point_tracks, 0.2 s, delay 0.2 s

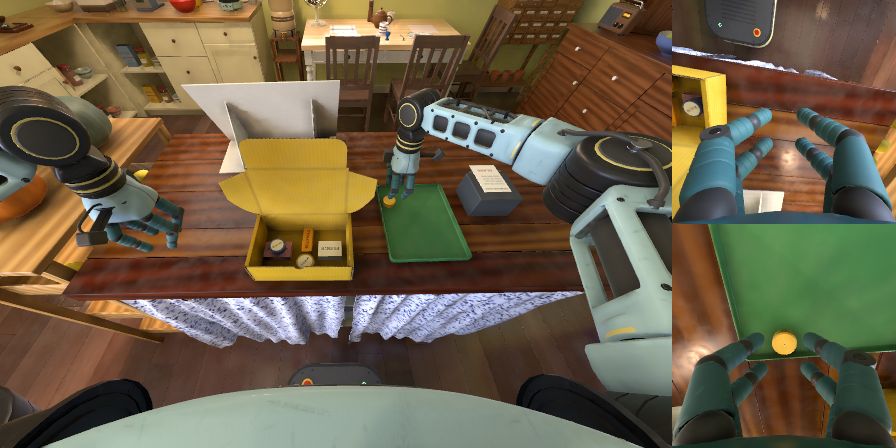R 172 -103 637, 1 59 80, -3 80 -59, 39, tips 19 -28 132, 19 27 131, -19 27 131, -19 -27 131. L -332 23 426, -2 59 81, -98 13 -12, 25, tips 19 21 131, 19 -21 131, -19 -21 131, -19 21 131. Base. Head -1 54. Camera 1425, 0 -59 -81
0: (405.6, 150.7, 0.541)
1: (394.1, 179.6, 0.655)
2: (396.7, 194.3, 0.620)
3: (0.019, -0.028, 0.132)
4: (0.019, 0.027, 0.131)
5: (-0.019, 0.027, 0.131)
6: (-0.019, -0.027, 0.131)
10: (110.7, 190.4, 0.329)
11: (147.3, 236.7, 0.423)
12: (172.9, 233.6, 0.429)
13: (0.019, 0.021, 0.131)
14: (0.019, -0.021, 0.131)
15: (-0.019, -0.021, 0.131)
16: (-0.019, 0.021, 0.131)
base: (0.000, 0.000, 0.000)
head: (-0.009, 0.936)

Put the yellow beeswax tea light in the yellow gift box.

0: (400.8, 160.0, 0.563)
1: (390.3, 185.7, 0.679)
2: (392.9, 201.7, 0.641)
3: (0.019, -0.031, 0.131)
4: (0.019, 0.030, 0.131)
5: (-0.019, 0.031, 0.131)
6: (-0.019, -0.031, 0.131)
10: (110.7, 190.4, 0.329)
11: (147.2, 236.7, 0.423)
12: (173.0, 233.5, 0.429)
head: (-0.007, 0.936)
